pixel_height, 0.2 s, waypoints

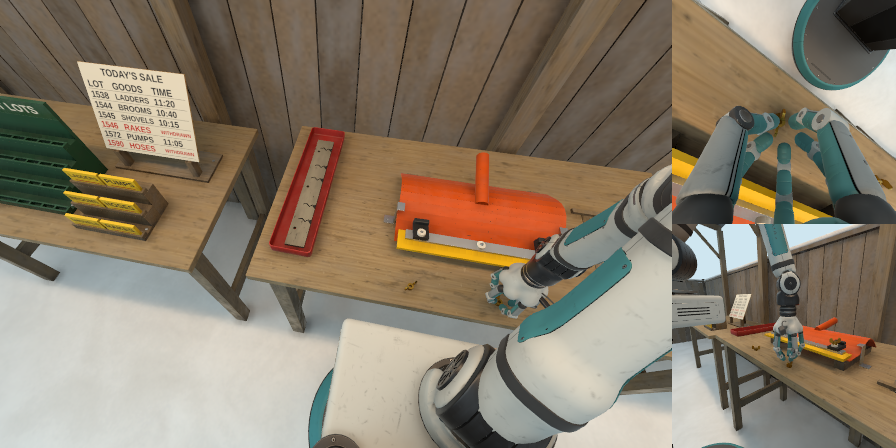R 441 786 261, 0 100 0, -88 0 48, 29, tips 0 -23 146, 21 -7 146, 13 18 147, -13 18 146, -21 -7 146. Base. Camera 833, 0 85 53, 100 0 0

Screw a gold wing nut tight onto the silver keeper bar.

R501298045500499501501t500500500i501500500m501501500r500501500l499500500 B500500500
